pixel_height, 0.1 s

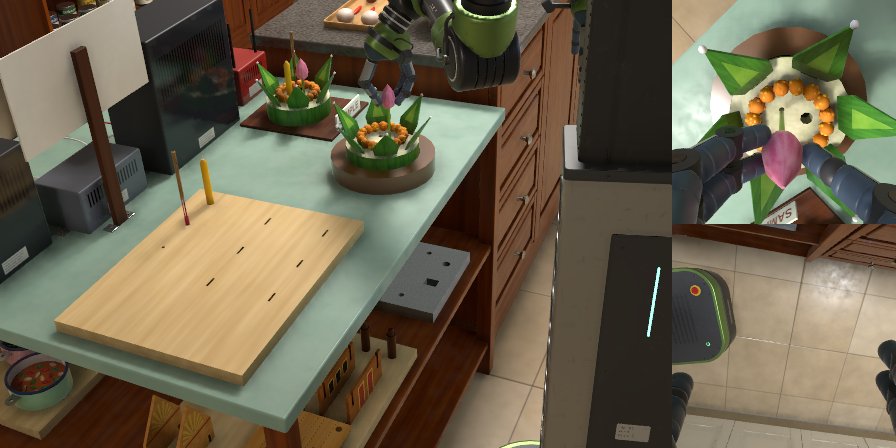R 440 708 1621, 0 100 0, 20 0 98, 126, tips 0 -75 146, 12 74 147, -12 74 147. L 49 731 1568, -3 100 3, -94 -2 -34, 20, tips 0 20 145, 12 -17 146, -12 -17 147. Base. Camera 896, -4 55 84, 100 7 0

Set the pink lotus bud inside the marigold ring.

R581061188500500500500 L387099157500500500485t500490497i500507498m500508498 B500500500
